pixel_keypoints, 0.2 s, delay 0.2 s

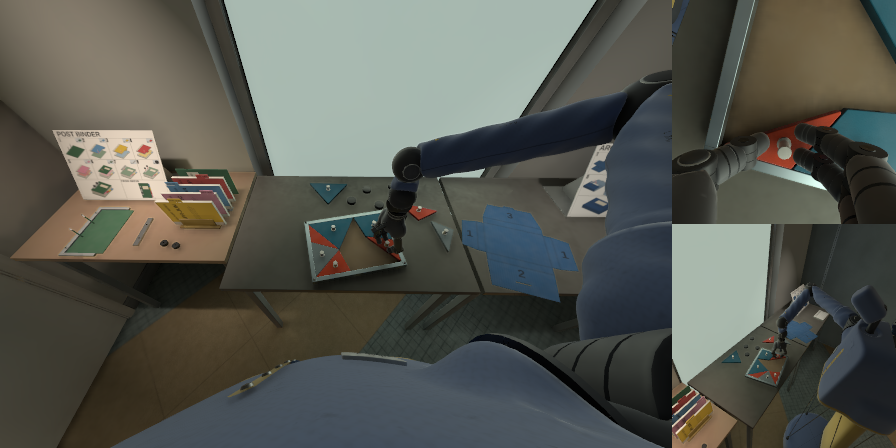R 190 72 851, 1 58 82, -45 -73 52, 27, tips 0 -28 177, 15 21 178, -15 22 178. Base. Camera 768, 0 -60 -80

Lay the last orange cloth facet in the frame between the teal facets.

R561483473556518479551507473t500504500i500500500m500500500 B500500500
